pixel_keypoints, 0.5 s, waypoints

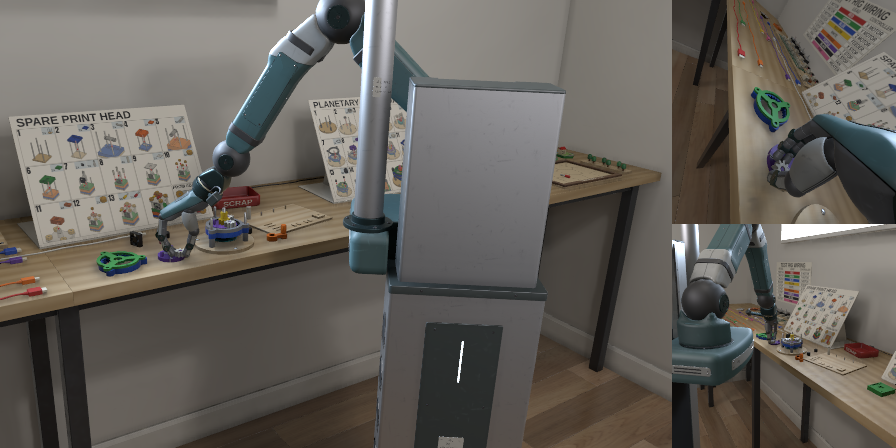R -334 56 1423, -4 94 33, -98 -9 15, 15, tips 16 31 124, 23 59 124, 7 64 125. Base. Camera 558, 4 -94 -33

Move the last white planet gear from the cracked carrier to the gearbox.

R341450497348532498339530497t500505499i500499500m500496498 B500500500
